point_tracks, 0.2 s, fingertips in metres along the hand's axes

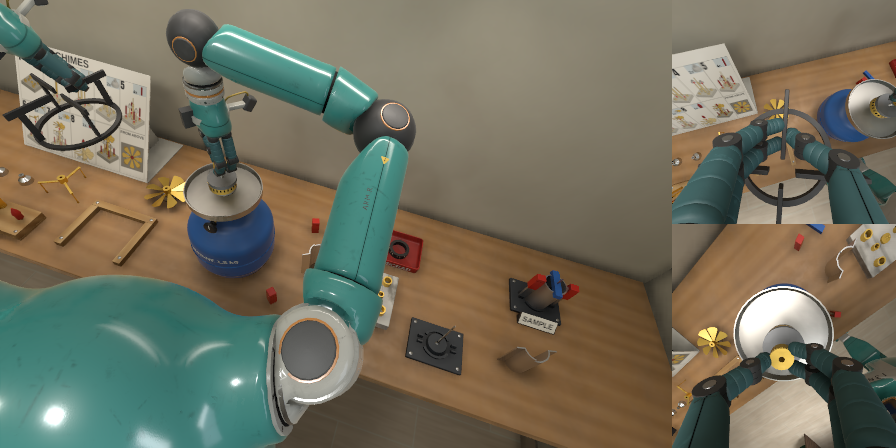R -228 -119 658, -12 60 79, 58 69 -44, 16, tips 0 -21 145, 12 13 146, -12 12 146. L -467 -256 605, 16 25 96, 82 51 -27, 0, tips 0 8 145, 12 -7 146, -12 -7 146. Camera 1502, 11 -61 -79
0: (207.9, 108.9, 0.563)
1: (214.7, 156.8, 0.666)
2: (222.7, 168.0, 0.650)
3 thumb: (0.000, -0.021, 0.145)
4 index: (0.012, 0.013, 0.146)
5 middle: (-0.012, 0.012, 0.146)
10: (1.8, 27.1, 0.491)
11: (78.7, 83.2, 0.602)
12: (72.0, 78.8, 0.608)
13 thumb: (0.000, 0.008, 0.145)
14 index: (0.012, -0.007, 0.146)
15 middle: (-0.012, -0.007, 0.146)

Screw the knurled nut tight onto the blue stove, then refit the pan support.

0: (209.2, 113.6, 0.570)
1: (217.3, 162.5, 0.669)
2: (221.9, 169.2, 0.659)
3 thumb: (0.000, -0.009, 0.141)
4 index: (0.012, 0.003, 0.142)
5 middle: (-0.012, 0.003, 0.143)
10: (1.3, 26.2, 0.489)
11: (78.3, 82.7, 0.601)
12: (71.5, 78.3, 0.607)
13 thumb: (0.000, -0.025, 0.123)
14 index: (0.012, 0.021, 0.129)
15 middle: (-0.012, 0.025, 0.124)
